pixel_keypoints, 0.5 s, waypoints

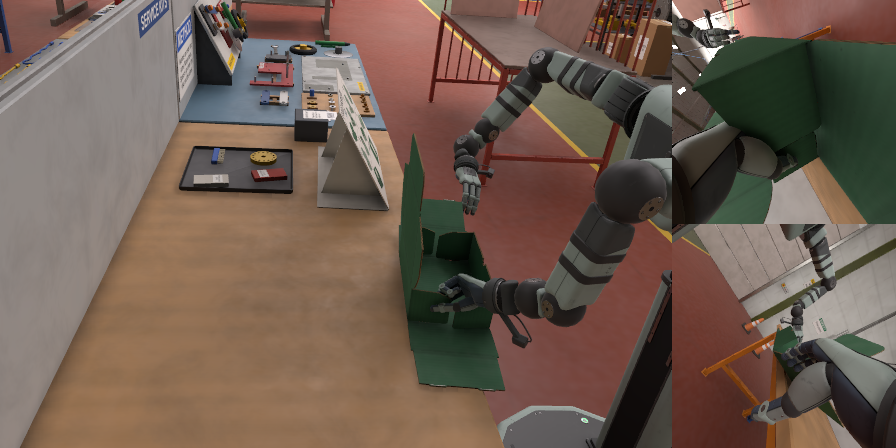R 339 -35 1546, -23 97 1, 8 3 -100, 71, tips 13 -2 105, 18 81 105, 3 81 105, -10 81 102. L 194 161 1163, -89 40 21, 2 50 -87, 0, tips 10 -33 104, 19 -42 105, 6 -43 104, -8 -36 47. Base. Camera 747, 7 -87 -49

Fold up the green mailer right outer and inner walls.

R610410497595477496603477501t500500500i500500500r500499500 L653593503596630502595621502t509463477i496516492m498514490r500500500 B500500500
